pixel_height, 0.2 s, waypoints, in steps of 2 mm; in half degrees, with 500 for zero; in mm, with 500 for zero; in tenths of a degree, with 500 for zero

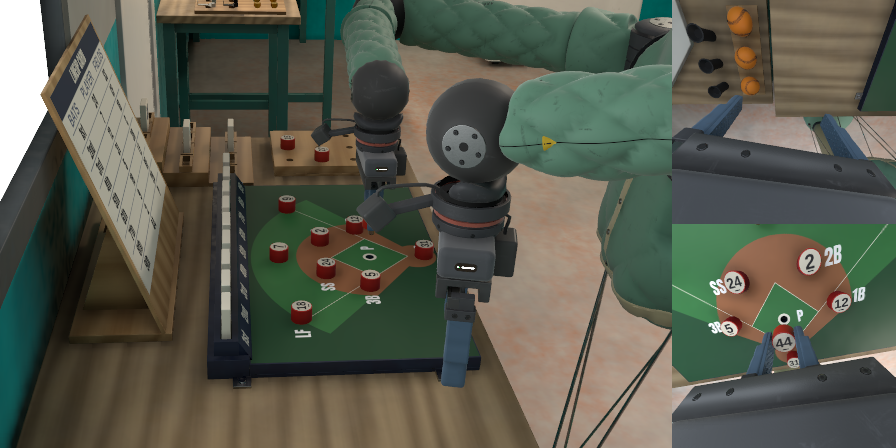R 81 625 1254, 0 100 0, -10 0 99, 28. L 131 476 710, 0 100 0, 13 0 99, 110. Base. Camera 1538, 2 45 89, 100 -4 0

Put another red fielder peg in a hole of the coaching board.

R371220454500500500472 L454334531 B500500500
